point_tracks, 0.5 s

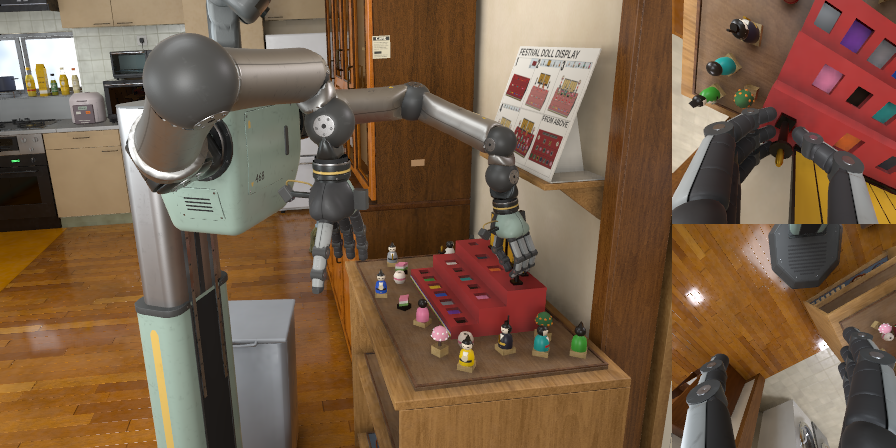R -1 68 967, 4 95 30, 36 -30 89, 126, tips 0 -75 145, 23 74 147, 0 74 147, -23 74 147. L 436 106 1451, 20 94 28, -49 -15 86, 18, tips 0 19 145, 23 -17 146, 0 -17 147, -23 -17 147. Base. Camera 727, -4 -95 -30
0: (331.7, 193.7, 0.931)
1: (317.3, 281.6, 0.903)
2: (349.6, 249.6, 1.032)
3: (0.000, -0.075, 0.145)
4: (0.023, 0.074, 0.147)
5: (0.000, 0.074, 0.147)
6: (-0.023, 0.074, 0.147)
10: (506.7, 220.2, 1.418)
11: (506.6, 264.5, 1.468)
12: (518.2, 267.8, 1.435)
13: (0.000, 0.019, 0.145)
14: (0.023, -0.017, 0.146)
15: (0.000, -0.017, 0.147)
16: (-0.023, -0.017, 0.147)
base: (0.000, 0.000, 0.000)

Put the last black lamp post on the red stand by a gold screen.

0: (331.6, 193.7, 0.931)
1: (317.3, 281.7, 0.903)
2: (349.5, 249.6, 1.032)
10: (507.0, 218.3, 1.416)
11: (505.0, 262.2, 1.471)
12: (520.6, 266.5, 1.428)
13: (0.000, 0.025, 0.145)
14: (0.023, -0.024, 0.146)
15: (0.000, -0.024, 0.147)
16: (-0.023, -0.024, 0.147)
